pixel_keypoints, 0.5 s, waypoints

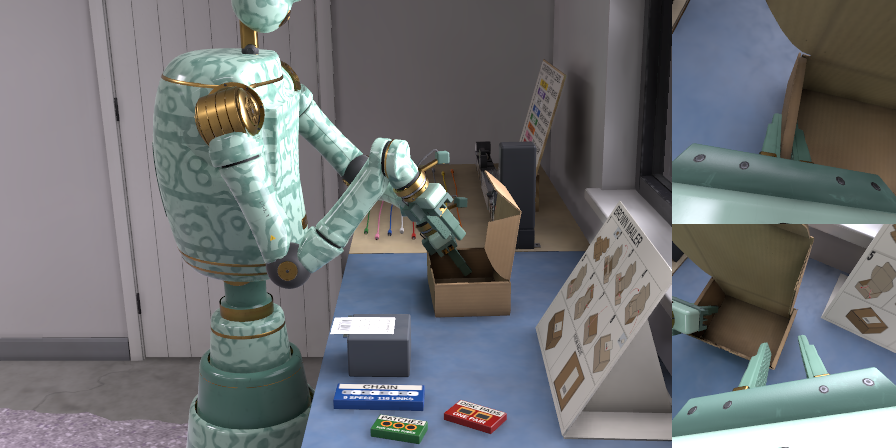R 233 17 1757, 62 68 38, 48 4 -87, 39. L 302 104 2029, 60 77 21, -3 28 -96, 9. Base. Camera 702, -4 -96 -28

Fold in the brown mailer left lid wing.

R596490525620556517625570515 L598510502628570504627566500 B500500500
